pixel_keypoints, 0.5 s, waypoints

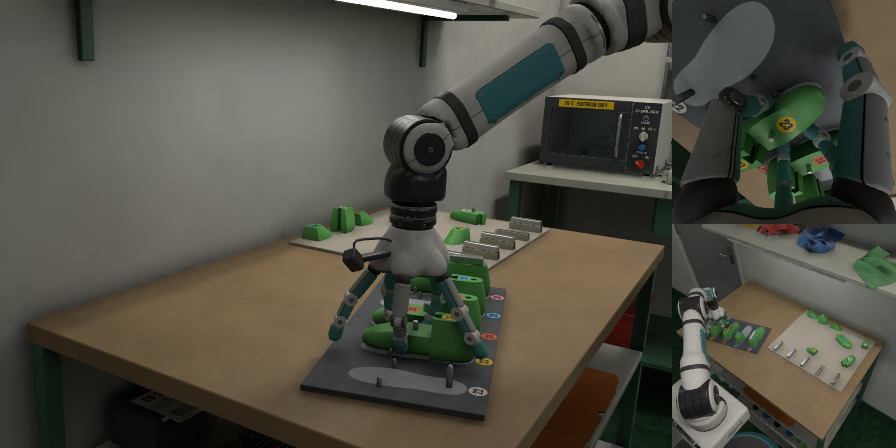R 93 146 920, -3 97 24, 27 -22 94, 48, tips 0 -33 147, 89 -29 145, 19 24 146, -19 25 146, -100 -32 140. Base. Camera 385, 3 -97 -23

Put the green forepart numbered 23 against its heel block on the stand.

R575538502565677510572656495t500508497i500500500m499495498r502496498l500500500 B500500500
